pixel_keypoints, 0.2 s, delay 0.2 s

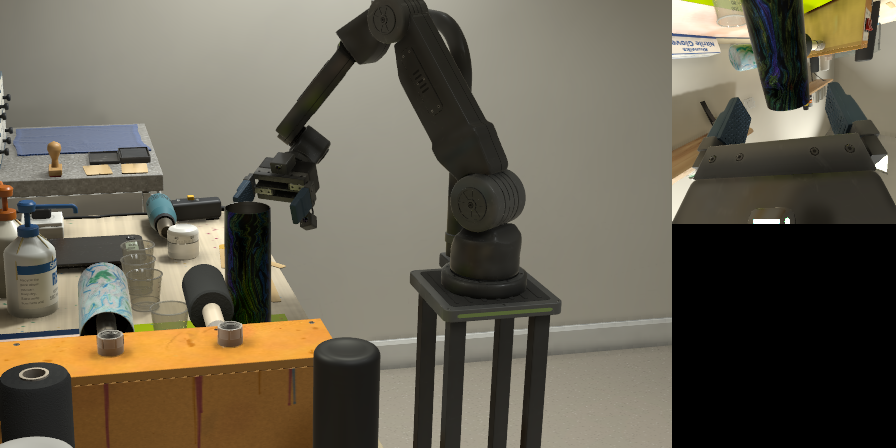R -113 -28 1857, -37 59 -71, 92 13 -37, 94. Camera 1502, 1 -96 -28

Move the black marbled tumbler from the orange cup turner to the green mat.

R461377495404442501465453501
